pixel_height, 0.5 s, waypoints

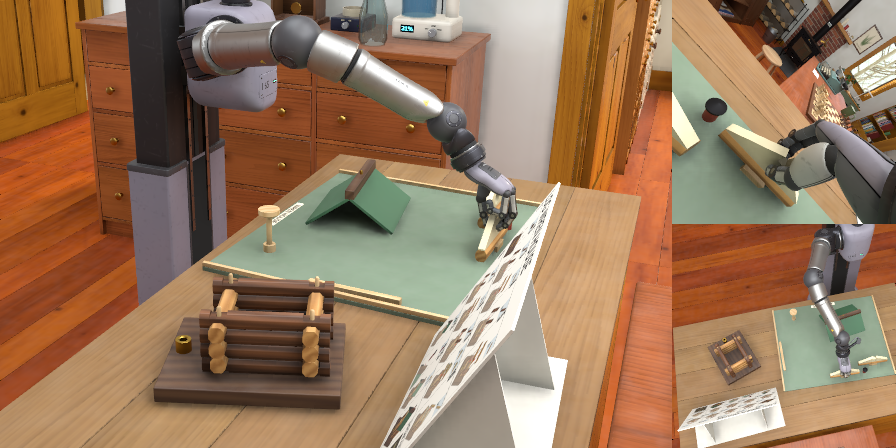R 296 586 1439, 1 100 0, 90 0 -43, 11, tips 13 27 105, 20 51 105, 5 51 106, -9 34 56. Base. Camera 643, 1 38 92, 100 -2 0

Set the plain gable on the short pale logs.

R493221058500500500489t501512496i499494498m500494497r500500497
